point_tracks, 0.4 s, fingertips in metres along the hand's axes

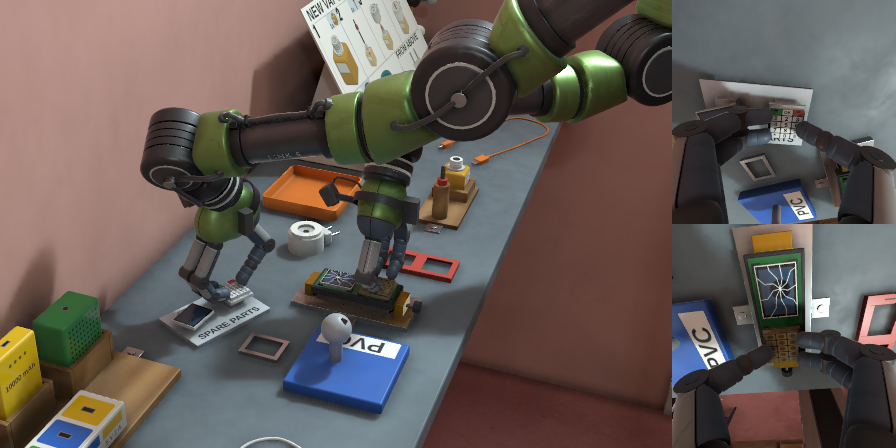R 55 78 1234, -2 87 49, 35 -45 82, 22, tips 0 -19 129, 12 20 131, -12 20 131. L -137 86 1242, -2 87 49, 71 -33 63, 22, tips 0 20 129, 12 -19 130, -12 -19 130. Camera 712, 2 -87 -49
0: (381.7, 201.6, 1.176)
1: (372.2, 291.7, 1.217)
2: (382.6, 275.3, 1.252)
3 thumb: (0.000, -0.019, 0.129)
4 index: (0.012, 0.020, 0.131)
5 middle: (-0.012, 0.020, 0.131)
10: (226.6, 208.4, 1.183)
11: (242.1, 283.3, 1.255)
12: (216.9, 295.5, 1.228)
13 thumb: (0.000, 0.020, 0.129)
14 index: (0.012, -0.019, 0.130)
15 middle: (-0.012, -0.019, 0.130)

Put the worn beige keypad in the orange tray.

0: (382.7, 188.4, 1.166)
1: (374.9, 276.7, 1.213)
2: (381.7, 266.2, 1.236)
3 thumb: (0.000, -0.012, 0.125)
4 index: (0.012, 0.013, 0.128)
5 middle: (-0.012, 0.013, 0.128)
10: (226.1, 194.9, 1.173)
11: (237.3, 273.2, 1.240)
12: (220.7, 281.1, 1.223)
13 thumb: (0.000, 0.014, 0.126)
14 index: (0.012, -0.014, 0.128)
15 middle: (-0.012, -0.015, 0.128)
